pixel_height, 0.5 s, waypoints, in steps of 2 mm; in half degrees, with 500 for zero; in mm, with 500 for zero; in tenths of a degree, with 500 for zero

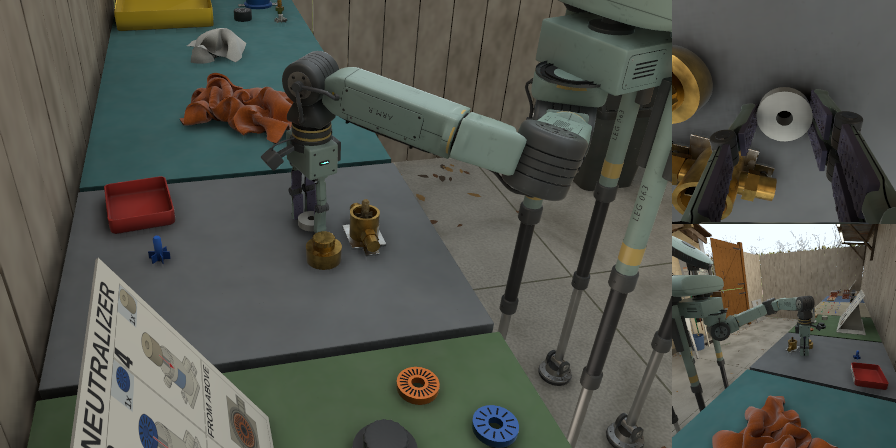R -32 607 949, 0 100 0, -50 0 87, 45. Base. Camera 1484, 1 55 83, 100 -2 0

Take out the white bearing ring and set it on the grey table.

R311216436500501500511 B500500500
